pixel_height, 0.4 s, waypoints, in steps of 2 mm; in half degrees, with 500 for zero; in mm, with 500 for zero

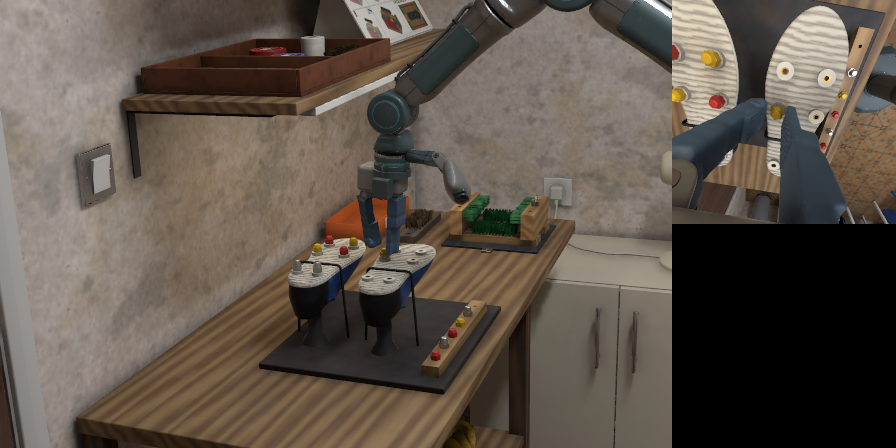R 70 559 1708, -6 100 1, 86 6 -51, 23. Camera 1557, -1 29 96, 100 5 0

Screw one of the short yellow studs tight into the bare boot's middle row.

R388248495511406495500
